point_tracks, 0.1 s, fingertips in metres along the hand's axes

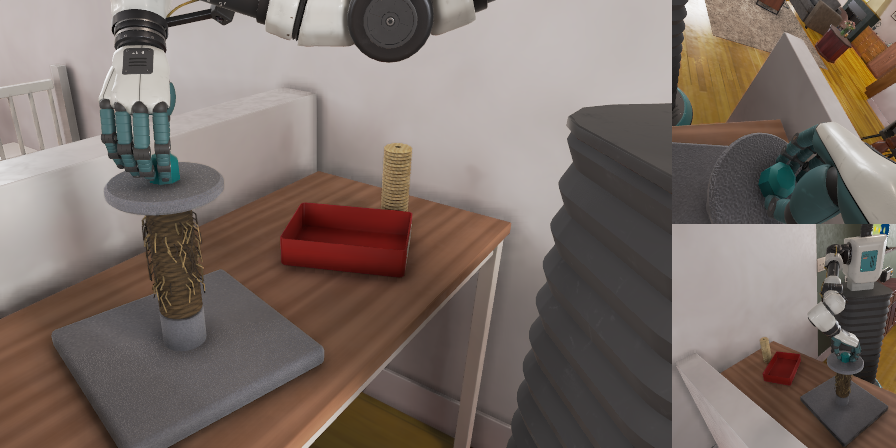R -216 -75 693, -1 90 44, 16 44 -88, 32, tips 16 23 124, 22 71 125, 4 69 125, -12 65 122, -27 67 109. Base. Camera 536, 1 -90 -44
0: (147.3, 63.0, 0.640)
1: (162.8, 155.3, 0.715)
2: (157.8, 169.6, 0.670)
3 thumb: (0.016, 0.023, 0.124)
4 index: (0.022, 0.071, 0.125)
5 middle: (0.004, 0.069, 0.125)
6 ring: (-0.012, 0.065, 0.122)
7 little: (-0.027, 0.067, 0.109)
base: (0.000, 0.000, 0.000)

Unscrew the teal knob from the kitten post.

0: (146.1, 63.3, 0.639)
1: (167.8, 155.1, 0.717)
2: (151.6, 171.1, 0.665)
3 thumb: (0.016, 0.019, 0.124)
4 index: (0.022, 0.076, 0.125)
5 middle: (0.004, 0.074, 0.125)
6 ring: (-0.012, 0.070, 0.122)
7 little: (-0.027, 0.072, 0.109)
